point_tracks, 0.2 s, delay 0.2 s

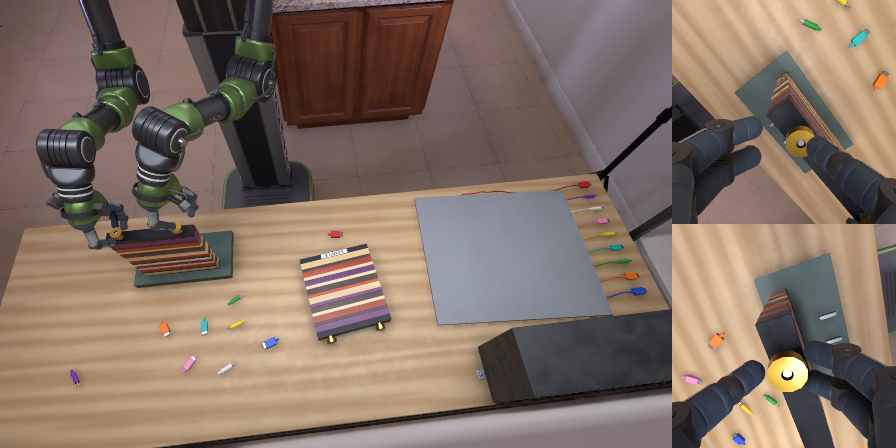R -525 21 886, 1 47 88, 12 -88 47, 27, tips 0 -22 145, 12 22 147, -12 21 146. L -363 -15 864, 1 47 88, -59 72 -37, 31, tips 0 25 145, 12 -24 147, -12 -23 146. Base. Camera 1923, 0 -47 -88
0: (82.9, 206.3, 0.780)
1: (109.5, 240.9, 0.875)
2: (117.3, 223.3, 0.897)
3: (0.000, -0.022, 0.145)
4: (0.012, 0.022, 0.147)
5: (-0.012, 0.021, 0.146)
10: (155.6, 187.8, 0.758)
11: (169.7, 224.2, 0.855)
12: (186.2, 208.6, 0.874)
13: (0.000, 0.025, 0.145)
14: (0.012, -0.024, 0.147)
15: (-0.012, -0.023, 0.146)
base: (0.000, 0.000, 0.000)

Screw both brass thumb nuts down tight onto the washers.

0: (82.9, 206.4, 0.780)
1: (109.6, 240.9, 0.875)
2: (117.3, 223.5, 0.897)
4: (0.012, 0.022, 0.146)
10: (145.9, 192.5, 0.764)
11: (160.8, 228.6, 0.860)
12: (177.1, 212.8, 0.880)
13: (0.000, 0.025, 0.146)
15: (-0.012, -0.024, 0.147)
